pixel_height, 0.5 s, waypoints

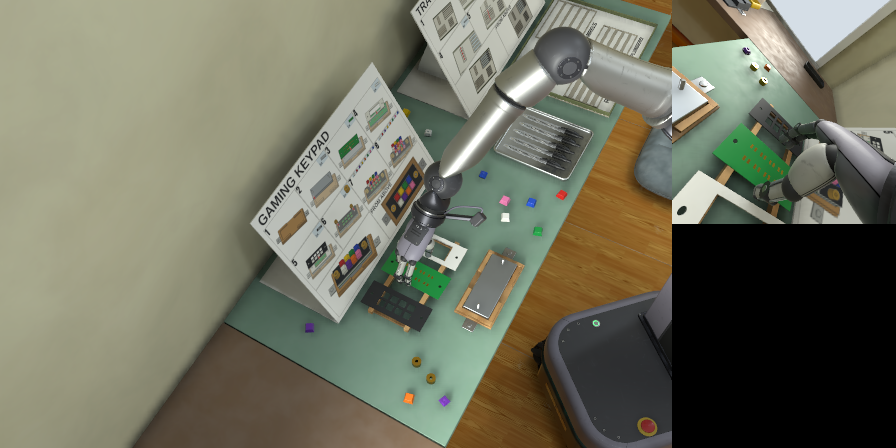R 32 1266 670, 1 100 0, -65 0 -76, 61, tips 12 3 105, 20 76 106, 6 76 105, -8 34 56. Base. Camera 1312, -9 85 52, 99 10 0

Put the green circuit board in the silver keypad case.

R415265042500489500501t500500500i500500500r500500499 B500500500
